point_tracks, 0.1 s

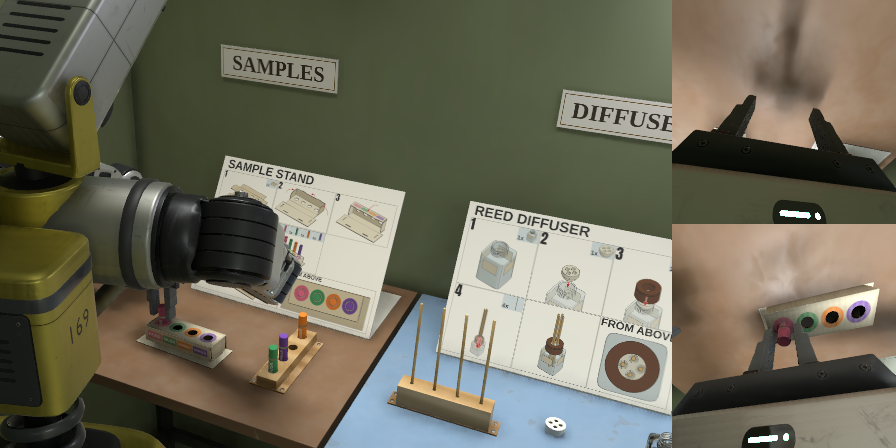R -331 165 1341, -5 91 41, 90 22 -38, 26. L -427 105 1464, -4 91 41, 40 -36 84, 75. Base. Camera 782, 5 -91 -41
0: (157.9, 253.2, 1.292)
1: (151.9, 306.0, 1.350)
2: (171.4, 312.5, 1.332)
10: (125.6, 220.8, 1.414)
11: (144.5, 263.8, 1.504)
12: (115.2, 283.2, 1.423)
base: (0.000, 0.000, 0.000)

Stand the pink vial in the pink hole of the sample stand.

0: (157.9, 251.0, 1.290)
1: (151.8, 304.0, 1.348)
2: (171.3, 310.4, 1.331)
